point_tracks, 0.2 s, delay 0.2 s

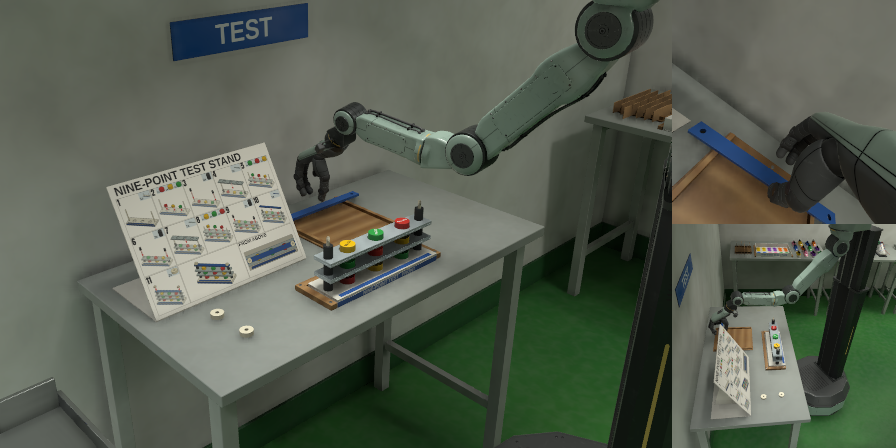R -60 -87 2033, 0 91 42, -69 -30 66, 40, tips 19 27 149, 31 86 150, 8 86 150, -13 48 79. Base. Camera 863, 0 -90 -43
0: (312.2, 149.4, 1.983)
1: (320.3, 194.1, 2.013)
2: (305.6, 188.0, 2.053)
3: (0.019, 0.027, 0.149)
4: (0.031, 0.086, 0.150)
5: (0.008, 0.086, 0.150)
6: (-0.013, 0.048, 0.079)
base: (0.000, 0.000, 0.000)

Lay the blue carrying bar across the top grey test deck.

0: (312.5, 151.5, 1.985)
1: (320.4, 196.1, 2.016)
2: (305.6, 189.8, 2.056)
3: (0.020, 0.026, 0.149)
